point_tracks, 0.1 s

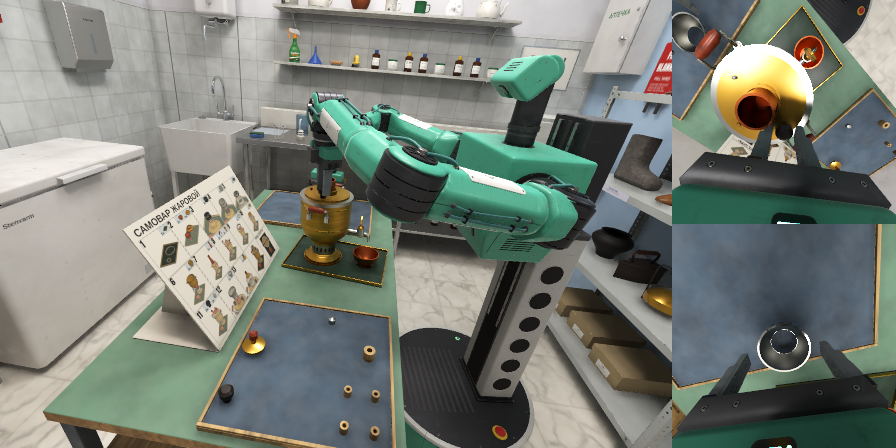R -39 -80 1176, -7 89 44, 97 16 -16, 102. L -34 -96 851, -6 89 45, 40 43 -80, 31. Base. Camera 541, 8 -89 -44
0: (326.7, 170.6, 1.123)
1: (309.1, 199.2, 1.185)
2: (340.6, 204.0, 1.166)
10: (324.8, 143.2, 0.797)
11: (326.2, 190.9, 0.831)
12: (319.2, 184.5, 0.871)
base: (0.000, 0.000, 0.000)

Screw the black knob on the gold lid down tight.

0: (326.8, 170.6, 1.123)
1: (309.1, 199.2, 1.185)
2: (340.6, 204.0, 1.166)
10: (325.2, 141.6, 0.795)
11: (328.9, 189.8, 0.828)
12: (316.8, 183.0, 0.869)
